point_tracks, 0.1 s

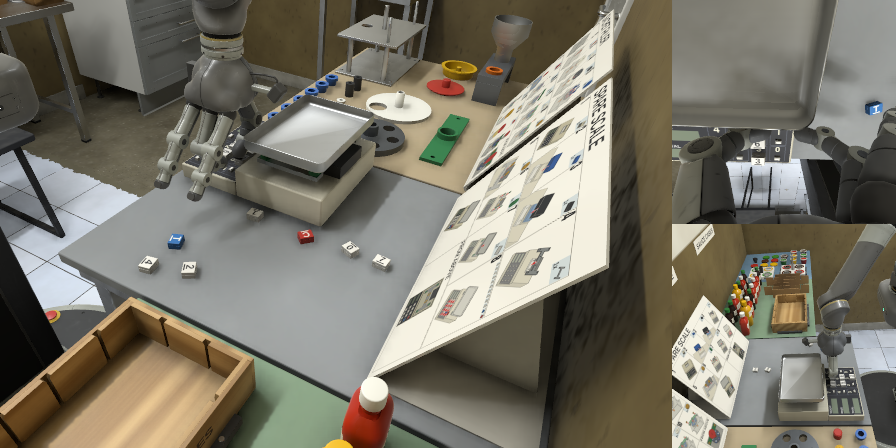R -180 -109 766, -8 80 60, -42 52 -75, 27, tips 0 -28 163, 30 125 157, 0 22 161, -30 124 157. Camera 470, 7 -77 -63
0: (224.1, 89.8, 0.694)
1: (236.7, 153.1, 0.783)
2: (220.0, 164.6, 0.748)
3: (0.000, -0.028, 0.163)
4: (0.030, 0.125, 0.157)
5: (0.000, 0.022, 0.161)
6: (-0.030, 0.124, 0.157)

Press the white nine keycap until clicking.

0: (202.4, 95.7, 0.648)
1: (216.8, 162.2, 0.738)
2: (201.3, 175.7, 0.701)
3: (0.000, -0.027, 0.160)
5: (0.000, 0.023, 0.160)
